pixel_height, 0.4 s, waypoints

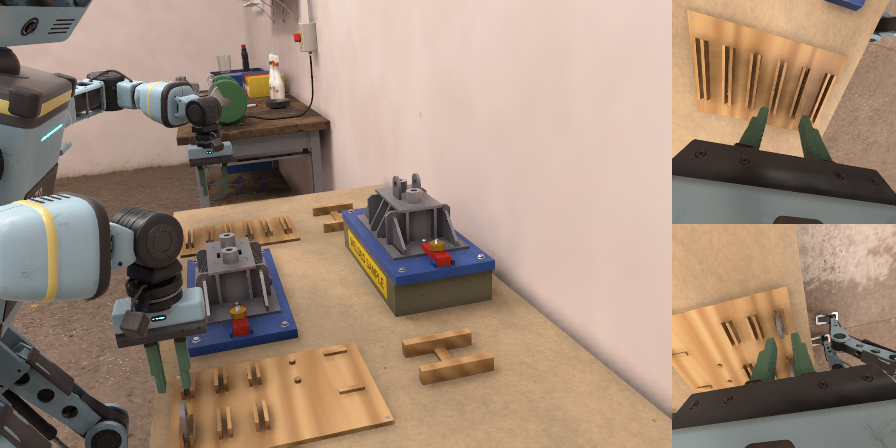R -253 445 669, 0 100 0, -97 0 -23, 21. L -350 405 1480, 0 100 -1, -97 0 -24, 43. Base. Camera 536, -2 33 94, 100 7 0

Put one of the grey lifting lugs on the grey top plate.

R174379089500500500500 L216189130500500500500 B503500500
